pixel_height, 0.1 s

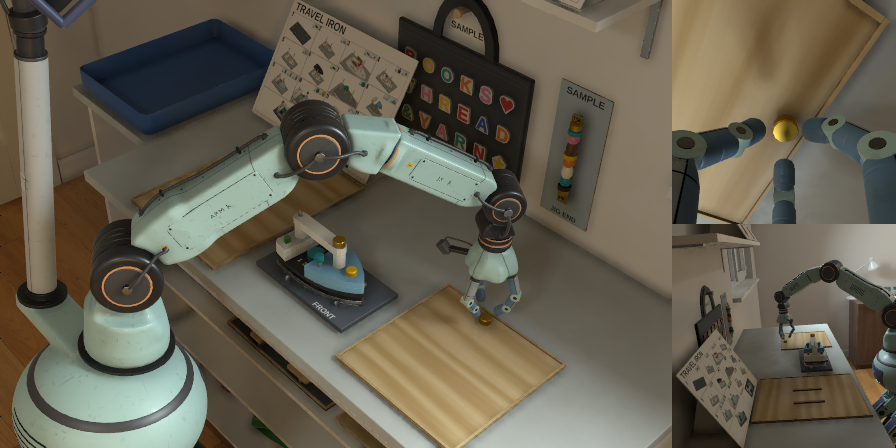R 284 1211 1286, -1 100 0, 77 0 64, 33, tips 0 -25 146, 21 12 146, -21 12 147. Base. Camera 1261, 0 62 78, 100 0 0

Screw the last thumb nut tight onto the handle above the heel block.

R486305046500497499499i501500500m500500500 B500500500
